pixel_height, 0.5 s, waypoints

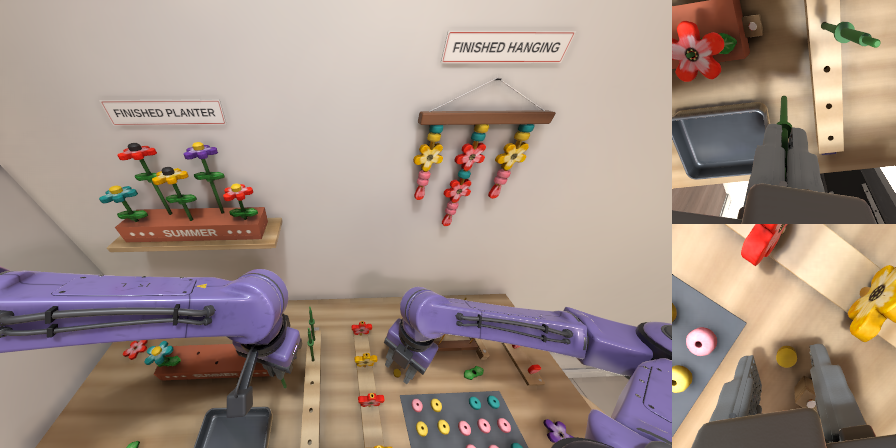R 151 597 218, -10 99 -10, -73 0 68, 39. L -110 473 174, 0 100 0, 96 0 -28, 6. Base. Camera 642, 0 60 80, 100 0 0

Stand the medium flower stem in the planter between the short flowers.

R398367045500500500500 L205340165500521500495 B500500500
